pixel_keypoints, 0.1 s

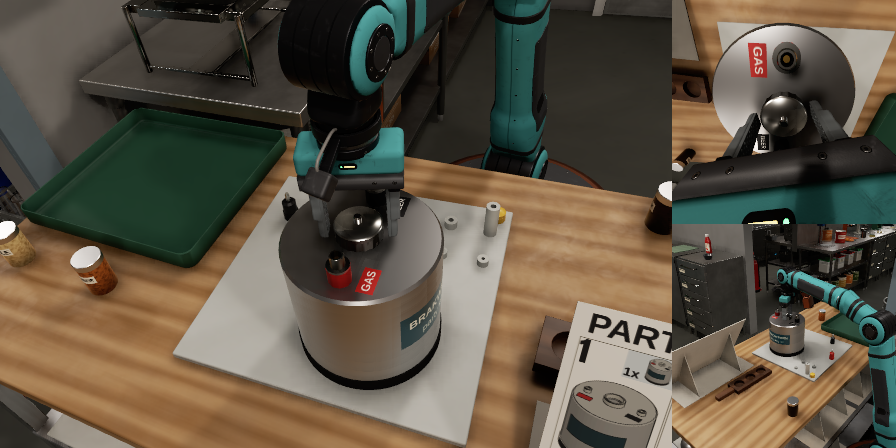R 26 0 612, 11 71 70, -99 2 14, 70. Base. Camera 652, -11 -71 -70

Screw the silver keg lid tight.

R512375501554479528487520473
